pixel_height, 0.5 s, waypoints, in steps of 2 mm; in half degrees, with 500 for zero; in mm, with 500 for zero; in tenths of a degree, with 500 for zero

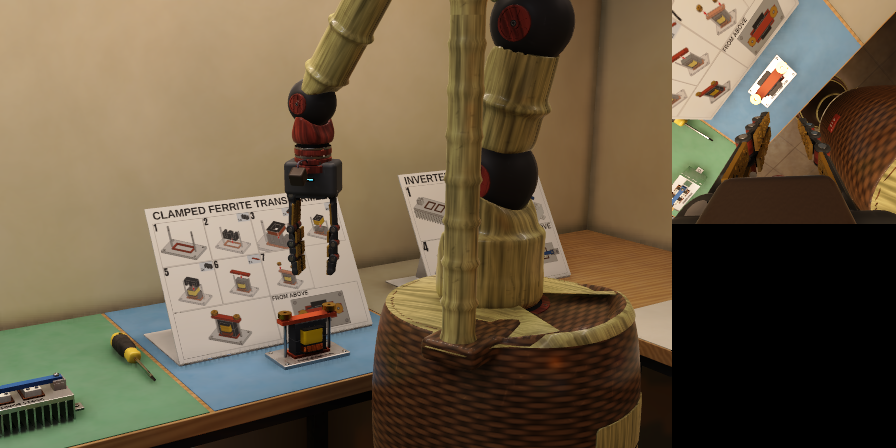R -37 417 1502, 1 100 1, 97 -1 -25, 45. Base. Camera 1420, 0 23 97, 100 0 0

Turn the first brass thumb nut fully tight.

done
